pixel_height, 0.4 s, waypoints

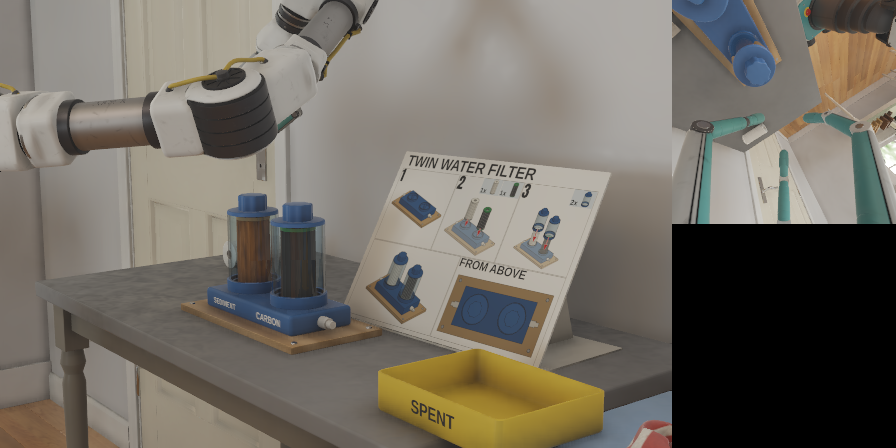R -153 130 1761, -41 80 43, -77 -56 30, 68, tips 0 -40 200, 35 20 200, -35 20 200. Camera 444, 0 17 99, 100 1 0

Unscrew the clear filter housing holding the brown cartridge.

R251160258442577486501t500500500i500500500m500500500
